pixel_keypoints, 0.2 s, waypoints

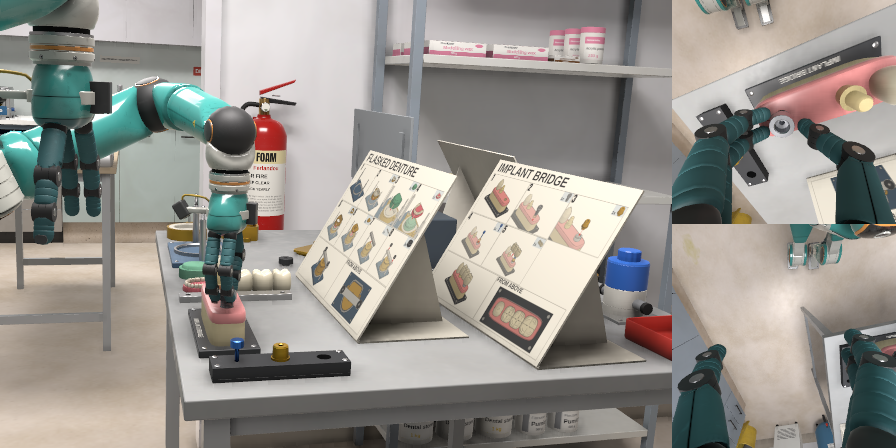R -271 -10 772, -4 98 18, -8 -18 98, 126, tips 0 -75 146, 12 74 147, -12 74 147. L -162 97 1149, -5 98 18, 16 -17 97, 30, tips 0 24 145, 12 -23 147, -12 -23 146. Base. Camera 398, 5 -98 -18

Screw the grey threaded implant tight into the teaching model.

R228303500 L393477500391589498391602502t500500500i500500500m500500500 B500500500
